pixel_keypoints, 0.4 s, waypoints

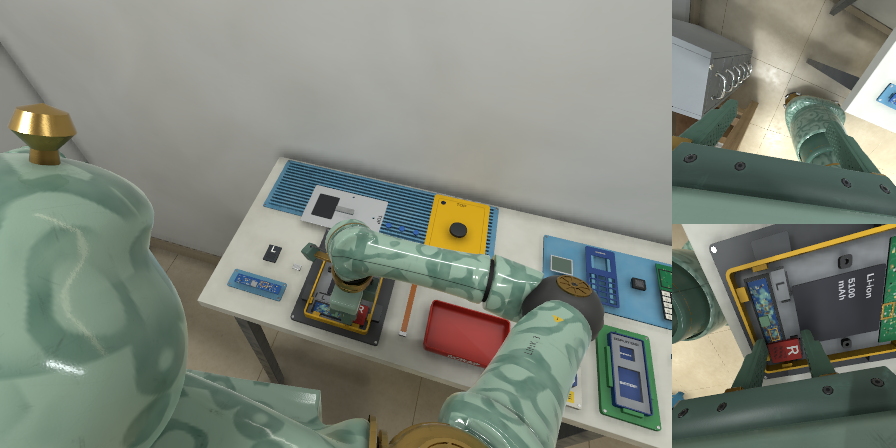R 30 161 768, 2 59 80, 31 -77 56, 43. L -430 50 735, 1 59 81, 99 11 -9, 110. Base. Camera 751, -1 -58 -81

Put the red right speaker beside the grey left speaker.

R515581506509644508518606503 L234480500 B500500500
